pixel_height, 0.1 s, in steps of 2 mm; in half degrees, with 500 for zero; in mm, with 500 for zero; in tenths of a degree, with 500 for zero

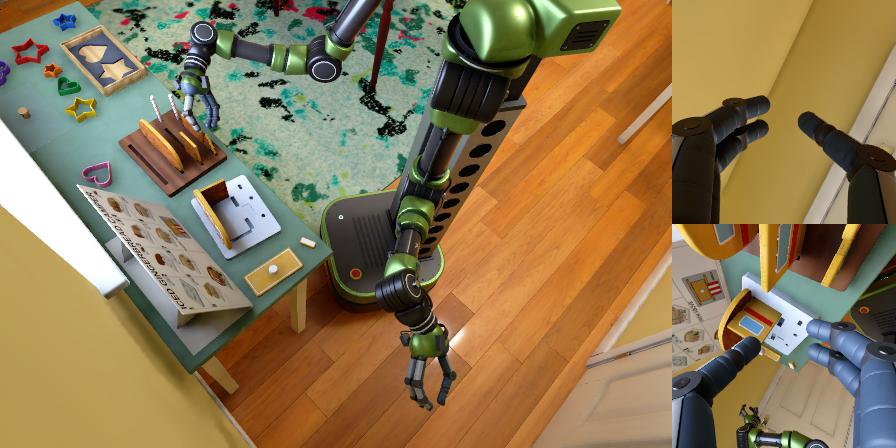R -310 1012 858, 15 77 -62, 47 49 73, 38, tips 0 -28 145, 12 27 146, -12 27 146. L 267 958 116, 7 36 -93, 91 36 21, 24, tips 0 21 145, 12 -20 147, -12 -20 147. Base. Camera 1927, 6 88 47, 100 -7 0

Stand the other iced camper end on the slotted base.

R184115465513519472501t500500500i500500500m500500500 L432398485500500500499t500500500i500500500m500500500 B500500500
